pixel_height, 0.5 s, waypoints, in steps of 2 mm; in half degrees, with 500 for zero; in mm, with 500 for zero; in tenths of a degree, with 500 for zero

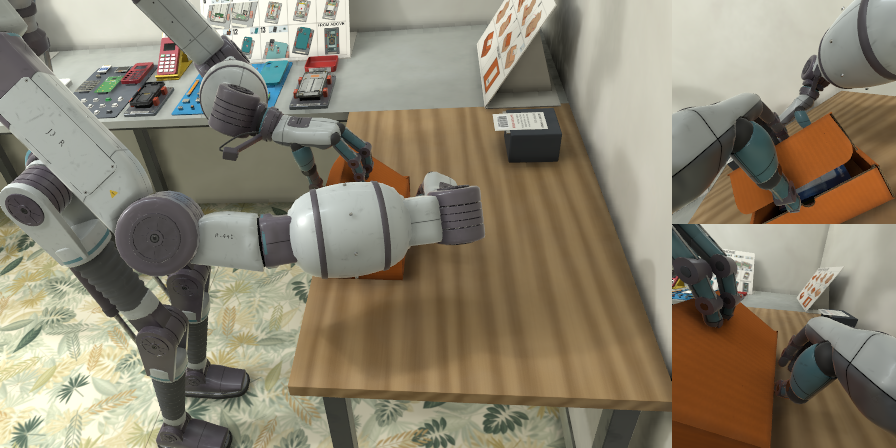R 74 729 907, -34 86 37, 40 -22 89, 27, tips 20 35 153, 30 81 154, 6 82 154. L -46 633 922, 48 87 -11, -85 50 18, 77, tips 13 17 150, 30 -78 155, 6 -82 155. Base. Camera 1531, -7 62 78, 99 11 0

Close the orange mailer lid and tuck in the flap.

R415219400500500500501t502500500i500500500 L363186442505501523486t499494501i499499499m500500500
